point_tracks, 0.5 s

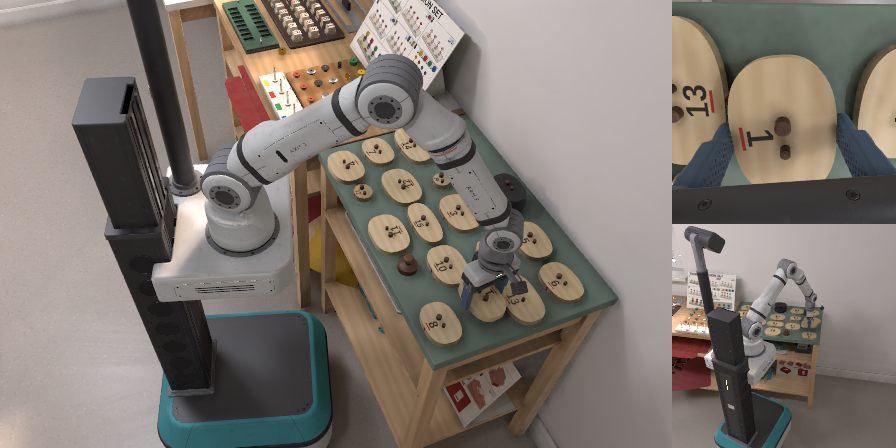R 322 159 1341, -1 66 75, -89 34 -31, 79. Base. Camera 1156, 1 -65 -76
0: (492.4, 261.7, 1.251)
1: (499.5, 286.8, 1.356)
2: (462.7, 303.6, 1.326)
base: (0.000, 0.000, 0.000)

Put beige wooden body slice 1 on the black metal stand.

0: (492.0, 221.3, 1.293)
1: (482.7, 241.2, 1.412)
2: (479.4, 271.0, 1.356)
